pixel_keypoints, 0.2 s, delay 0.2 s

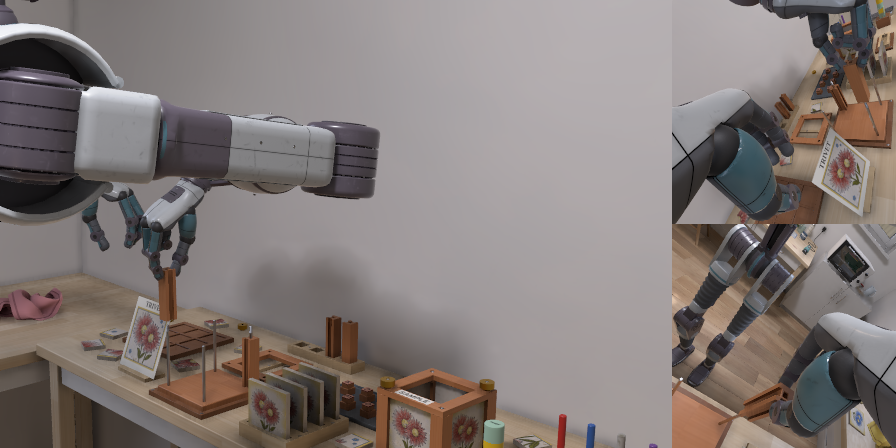R -327 86 1671, -11 95 28, -71 12 -70, 7, tips 22 38 153, 24 76 155, 9 56 78. L -469 35 1859, 16 97 17, -98 14 10, 36, tips 22 -30 153, 34 -86 155, 9 -86 154. Base. Camera 652, 2 -98 -18

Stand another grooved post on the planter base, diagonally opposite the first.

R335482502334570500326573503t502515496i502485496m500499500 L270441500268525500296520500t500500500i500501500m500500500 B500500500
